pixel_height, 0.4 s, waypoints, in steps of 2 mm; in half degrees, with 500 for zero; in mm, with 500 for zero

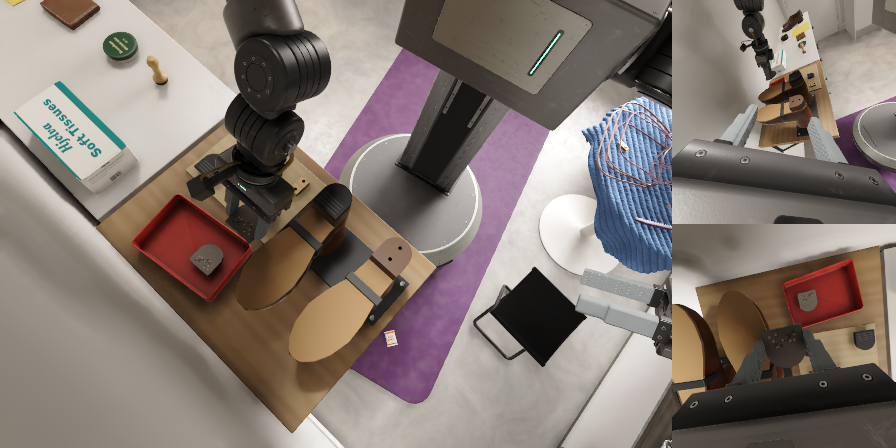R -101 655 236, -21 95 -24, -76 0 65, 53. L 336 491 96, -82 41 41, 57 64 52, 70. Camera 1686, 6 94 33, 100 -6 0

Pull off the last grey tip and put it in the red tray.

R177218480500497499488 L590290597
